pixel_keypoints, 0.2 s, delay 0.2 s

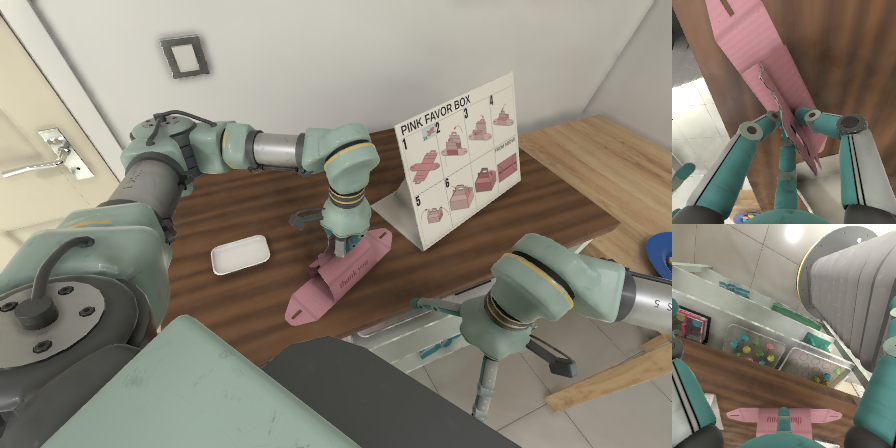R 226 212 512, 1 65 76, -96 22 -18, 142, tips 0 -108 127, 95 55 129, -96 55 128. L 18 52 627, 0 66 75, -73 -52 45, 8, tips 0 22 144, 5 4 148, -6 3 148. Base. Head 33 49. Camera 591, 0 -66 -75

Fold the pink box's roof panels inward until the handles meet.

R659641501t500499500i500500500m500500500 L509484521504539515511547520t500504501i492498497m508498497 B500500500 E500500
